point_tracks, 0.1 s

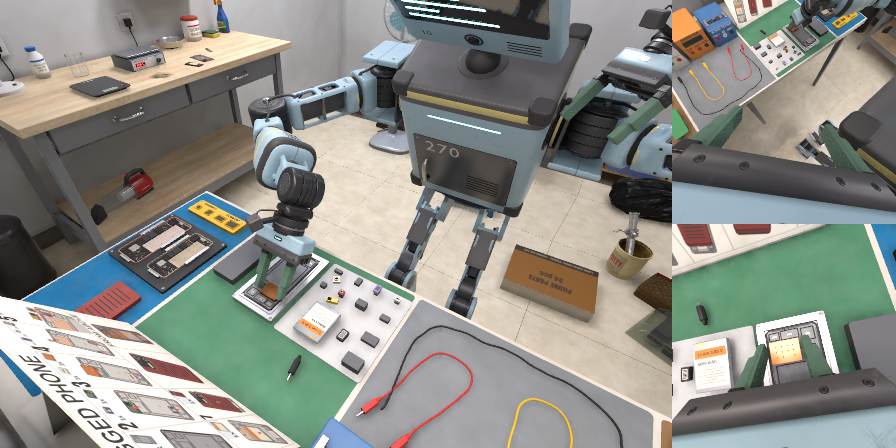R -131 126 734, -31 93 19, -82 -36 44, 46. L 430 -170 616, -61 69 38, -10 -55 83, 110. Base. Camera 1452, 0 -77 -64
0: (286.6, 230.2, 0.711)
1: (282.3, 293.3, 0.720)
2: (257.5, 278.8, 0.749)
10: (658.8, 60.3, 0.571)
11: (566.7, 110.5, 0.671)
12: (619.9, 135.1, 0.562)
base: (0.000, 0.000, 0.000)

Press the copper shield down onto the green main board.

0: (286.3, 227.9, 0.707)
1: (282.1, 291.3, 0.716)
2: (257.1, 276.8, 0.745)
